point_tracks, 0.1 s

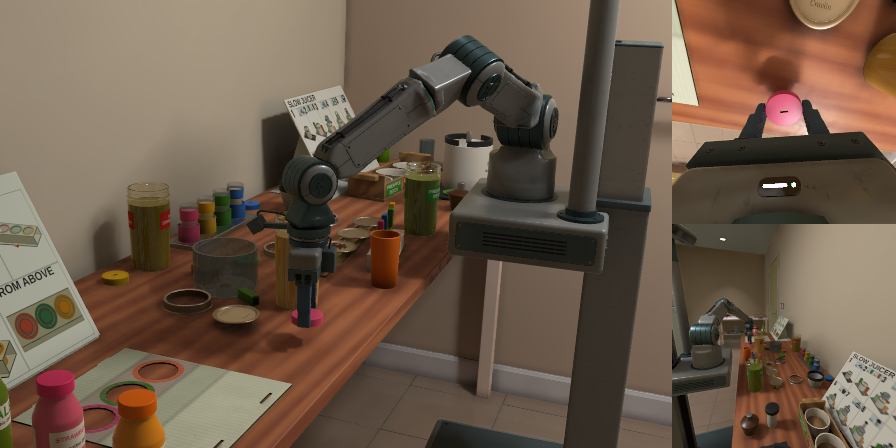R -48 146 1347, -3 96 28, 12 -27 96, 51. Base. Camera 569, 3 -96 -28
0: (307.5, 242.1, 1.314)
1: (302.5, 320.1, 1.313)
2: (309.0, 303.9, 1.381)
base: (0.000, 0.000, 0.000)

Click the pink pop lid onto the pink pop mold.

0: (305.9, 207.8, 1.304)
1: (301.0, 285.2, 1.308)
2: (307.5, 272.7, 1.367)
